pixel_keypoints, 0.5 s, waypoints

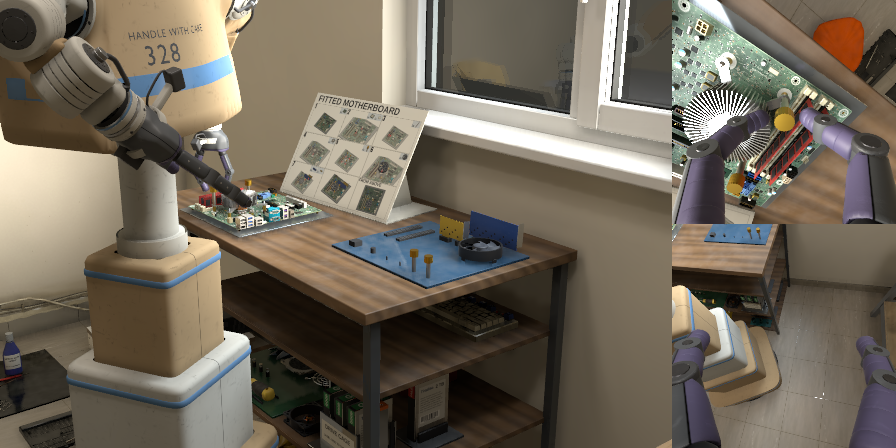R -168 -54 1112, 48 44 76, 71 32 -63, 126, tips 0 -74 146, 0 74 147. L -310 -95 2201, 1 95 30, -95 -8 29, 26, tips 0 22 146, 0 -21 146. Base. Camera 651, -1 -95 -30

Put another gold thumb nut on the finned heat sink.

R308363500335412500405461500 L375370500368443489386438510i500500500
